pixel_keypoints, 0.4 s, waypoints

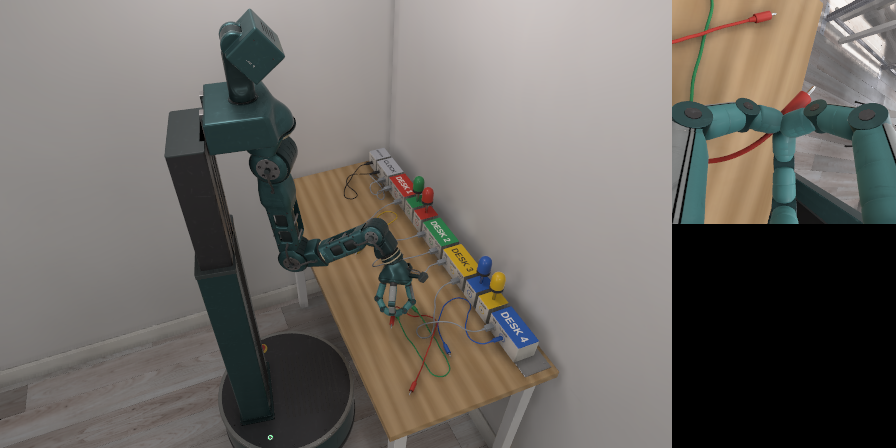R 159 258 1424, -7 100 -1, -95 -7 -30, 1, tips 0 -10 137, 5 3 135, -9 5 137. Base. Camera 1287, -4 -74 -67

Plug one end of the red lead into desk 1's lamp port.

R551513518558576513549577510t500517486i483490484m520488480
